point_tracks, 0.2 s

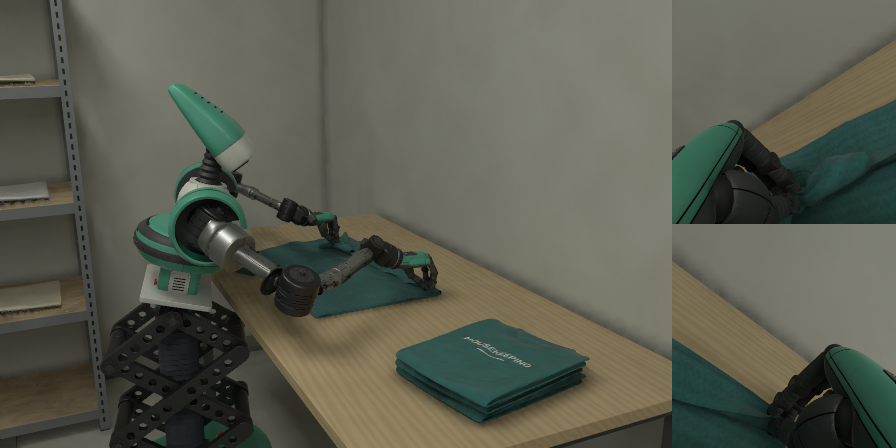R 257 168 1958, 42 81 40, 82 -53 21, 0, tips 14 38 124, 21 50 126, 5 50 125, -12 47 122, -28 49 109. L -4 54 2324, 36 80 48, -70 57 -42, 0, tips 14 -38 125, 22 -50 126, 5 -50 126, -12 -47 122, -28 -49 109. Base. Camera 707, -2 -97 -26
0: (409.2, 248.2, 1.910)
1: (422.4, 283.8, 1.956)
2: (428.0, 279.9, 1.960)
3: (0.014, 0.038, 0.124)
4: (0.021, 0.050, 0.126)
5: (0.005, 0.050, 0.125)
6: (-0.012, 0.047, 0.122)
7: (-0.028, 0.049, 0.109)
10: (320.7, 210.3, 2.265)
11: (331.8, 240.7, 2.319)
12: (335.9, 237.3, 2.328)
13: (0.014, -0.038, 0.125)
14: (0.022, -0.050, 0.126)
15: (0.005, -0.050, 0.126)
16: (-0.012, -0.047, 0.122)
17: (-0.028, -0.049, 0.109)
base: (0.000, 0.000, 0.000)

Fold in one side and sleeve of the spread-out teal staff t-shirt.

0: (408.1, 250.0, 1.908)
1: (421.4, 285.3, 1.955)
2: (427.0, 281.4, 1.959)
3: (0.020, 0.078, 0.102)
4: (0.018, 0.027, 0.113)
5: (0.005, 0.039, 0.119)
10: (318.4, 214.2, 2.263)
11: (329.3, 244.5, 2.318)
12: (333.5, 240.9, 2.327)
13: (0.021, -0.078, 0.102)
14: (0.018, -0.027, 0.114)
15: (0.005, -0.037, 0.119)
